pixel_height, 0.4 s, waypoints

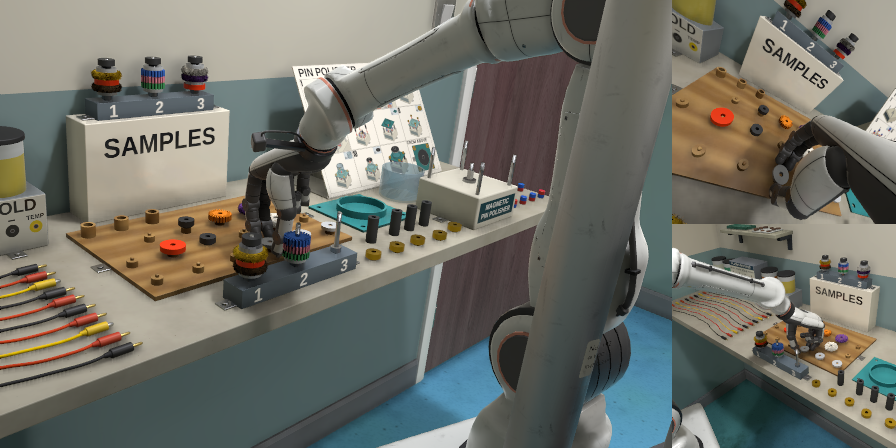R -66 441 1043, 0 100 0, -52 0 86, 34, tips 21 40 176, 33 95 177, 9 95 178, -14 57 93, -30 55 84. Base. Camera 463, 4 36 93, 100 -10 0

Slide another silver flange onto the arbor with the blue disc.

R270238021500500500493t501502500i500494501m500495500r500500501l500500501
